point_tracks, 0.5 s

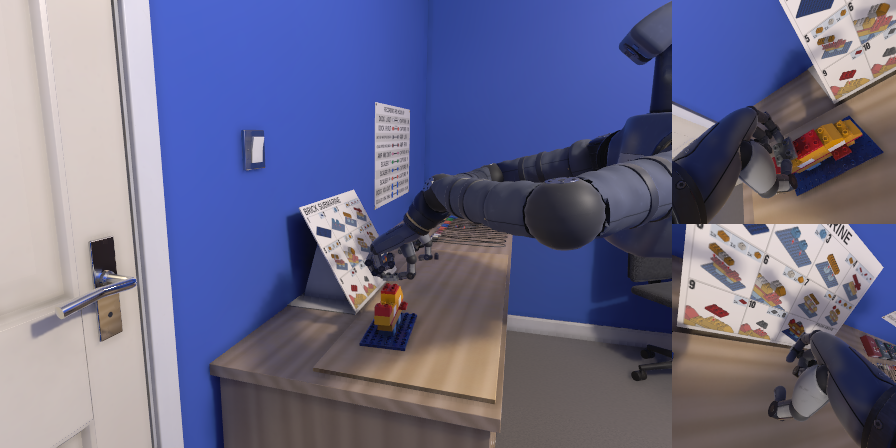R 207 97 1257, 1 98 18, -65 -13 74, 23, tips 17 20 106, 17 74 107, 6 43 75, -10 40 66, -21 39 59. L 117 120 999, 4 97 26, 95 4 -31, 16, tips 15 -24 107, 17 -66 109, 6 -45 63, -10 -43 56, -22 -42 51. Base. Camera 440, -1 -98 -18
0: (413.5, 214.9, 1.235)
1: (418.9, 260.7, 1.240)
2: (406.3, 257.6, 1.273)
3: (0.017, 0.020, 0.106)
4: (0.017, 0.074, 0.107)
5: (0.006, 0.043, 0.075)
6: (-0.010, 0.040, 0.066)
7: (-0.021, 0.039, 0.059)
10: (389.2, 224.8, 0.968)
11: (398.3, 279.9, 0.993)
12: (381.5, 278.6, 1.005)
13: (0.015, -0.024, 0.107)
14: (0.017, -0.066, 0.109)
15: (0.006, -0.045, 0.063)
16: (-0.010, -0.043, 0.056)
17: (-0.022, -0.042, 0.051)
base: (0.000, 0.000, 0.000)

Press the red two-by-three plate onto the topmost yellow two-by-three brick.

0: (423.8, 212.8, 1.375)
1: (426.3, 254.3, 1.377)
2: (419.7, 250.9, 1.418)
3: (0.016, 0.020, 0.106)
4: (0.016, 0.074, 0.107)
10: (385.3, 231.4, 0.993)
11: (390.5, 284.7, 1.021)
12: (380.9, 283.8, 1.028)
13: (0.015, -0.031, 0.103)
14: (0.019, -0.054, 0.103)
15: (0.006, -0.044, 0.063)
17: (-0.021, -0.041, 0.052)
